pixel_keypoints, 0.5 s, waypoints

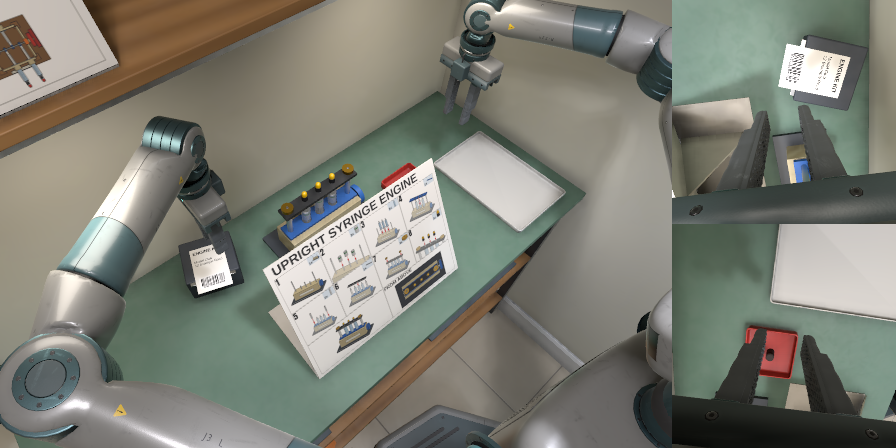R 288 -265 1091, 0 56 83, 64 63 -43, 38. L -230 29 867, 0 55 83, -65 -63 43, 32. Base. Camera 977, 0 -56 -83

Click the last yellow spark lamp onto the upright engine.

R631271500609324500628343500 L351479487361520488375548488 B500500500
